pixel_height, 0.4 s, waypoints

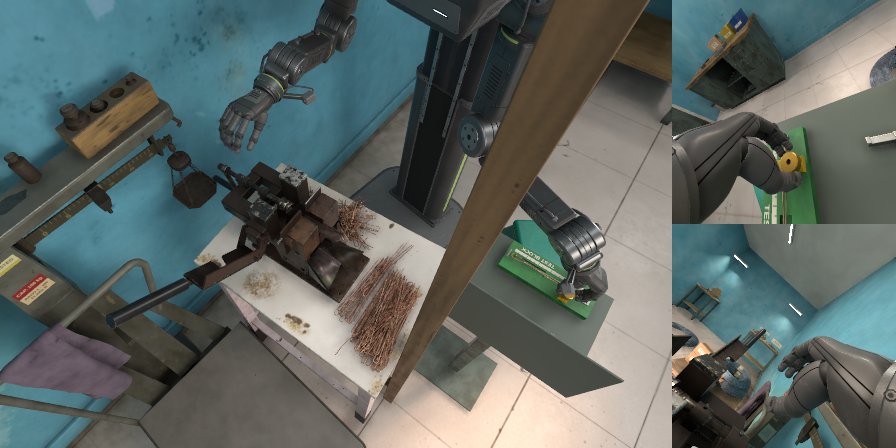R -203 640 556, -35 75 -57, -39 -67 -64, 35, tips 12 15 105, 18 63 106, 3 63 105, -10 64 102, -23 65 92. L 490 841 308, -11 99 1, -97 -11 22, 27, tips 12 -17 104, 20 -57 105, 5 -56 105, -8 -34 55, -18 -33 50. Base. Camera 925, -2 87 50, 100 2 0

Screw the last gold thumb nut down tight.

R243145285500500500501t500499500i500501500m500500500r500500500l500500500 L568292080502486499478t502481495i499508498m500509497r500500497l501500499 B500500500
